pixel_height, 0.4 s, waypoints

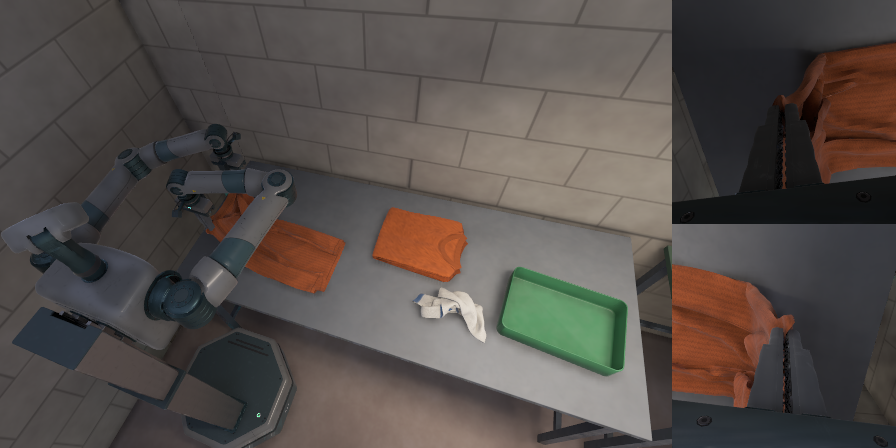R -603 1086 792, -1 100 1, -93 -1 38, 3. L -519 1086 1006, 0 100 0, 93 0 -37, 4. Base. Camera 1342, -8 81 58, 100 10 0

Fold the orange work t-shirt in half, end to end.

R212225271499500500498 L242182271500500500498 B500500500
